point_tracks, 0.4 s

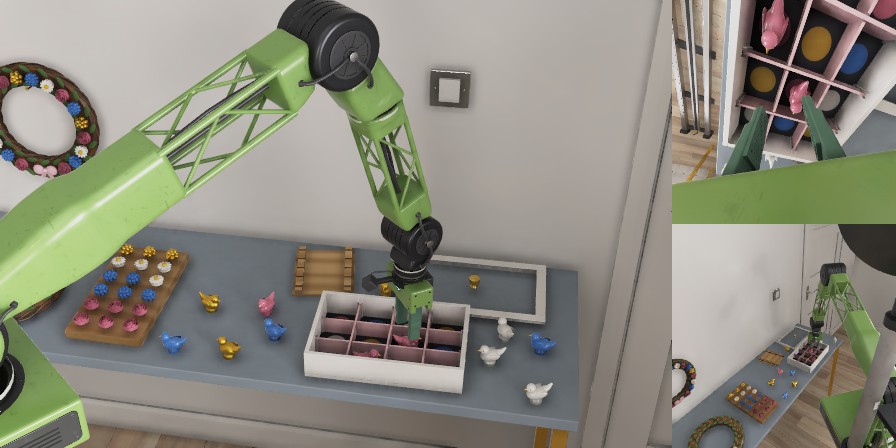R 144 212 1920, 1 83 56, -38 -51 77, 44. Base. Camera 1339, -2 -83 -56
0: (408.5, 281.1, 1.853)
1: (413.7, 338.1, 1.895)
2: (399.5, 319.0, 1.945)
base: (0.000, 0.000, 0.000)

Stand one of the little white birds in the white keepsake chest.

0: (450.7, 272.5, 1.874)
1: (462.2, 324.8, 1.927)
2: (433.6, 314.4, 1.956)
